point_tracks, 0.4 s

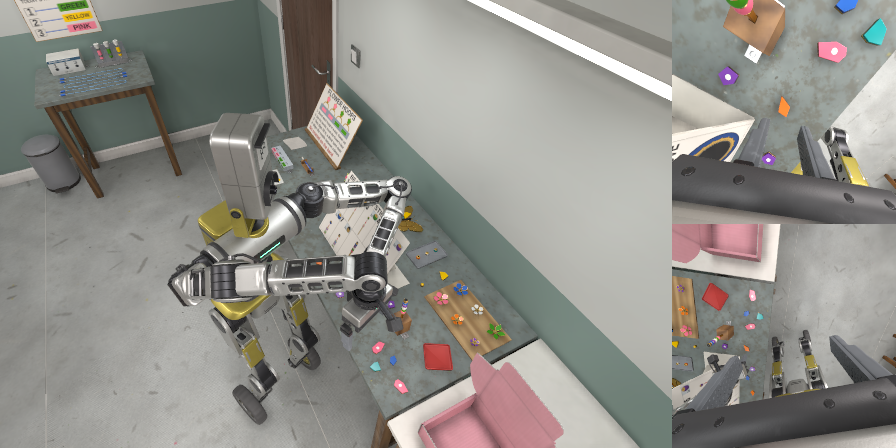R 66 233 920, 0 68 73, -68 53 -50, 110. L 106 265 1379, 0 68 73, -71 52 -48, 36. Base. Camera 1296, 0 -68 -73
0: (367.1, 296.4, 0.832)
1: (381.8, 307.3, 0.952)
2: (344.9, 345.2, 0.887)
10: (368.3, 280.7, 1.291)
11: (360.5, 306.0, 1.365)
12: (371.5, 296.0, 1.392)
base: (0.000, 0.000, 0.000)

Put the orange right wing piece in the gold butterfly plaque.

0: (367.0, 296.4, 0.832)
1: (381.7, 307.3, 0.952)
2: (344.8, 345.2, 0.887)
10: (367.8, 283.4, 1.301)
11: (360.1, 308.4, 1.375)
12: (371.0, 298.3, 1.403)
